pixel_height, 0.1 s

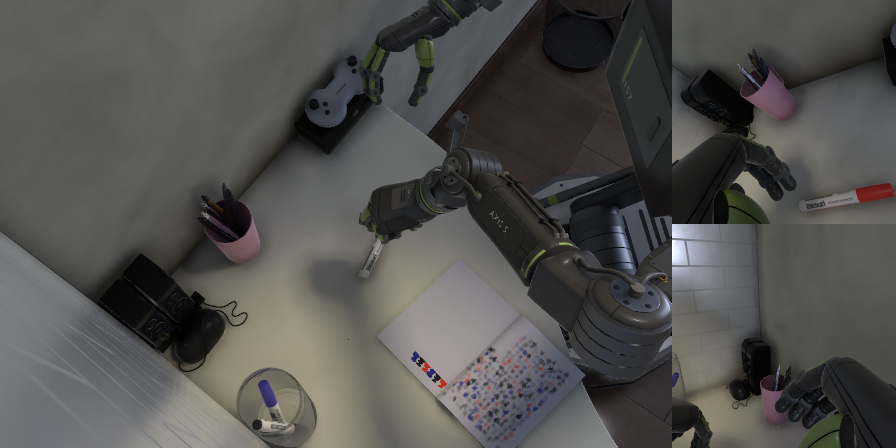R -6 989 633, -19 72 -66, -96 -29 -4, 42, tips 15 18 124, 21 76 126, 4 76 126, -12 76 122, -28 78 109. L -12 1116 477, 0 100 -4, 100 0 -9, 35, tips 15 -22 124, 24 -71 125, 6 -71 125, -9 -40 66, -21 -39 59. Camera 1259, -9 91 39, 100 10 0

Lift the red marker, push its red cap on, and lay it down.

done
